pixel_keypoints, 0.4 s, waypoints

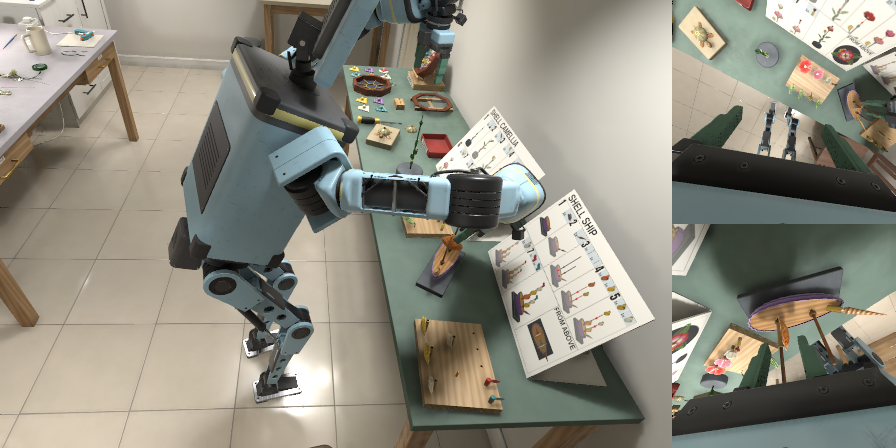R 345 28 1142, -42 50 75, -54 53 -65, 38. L 263 -438 1195, -8 74 66, 33 65 -69, 110. Base. Camera 890, 8 -74 -66

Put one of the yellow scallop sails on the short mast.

R672476409646503422633517426 L600205500 B500500500
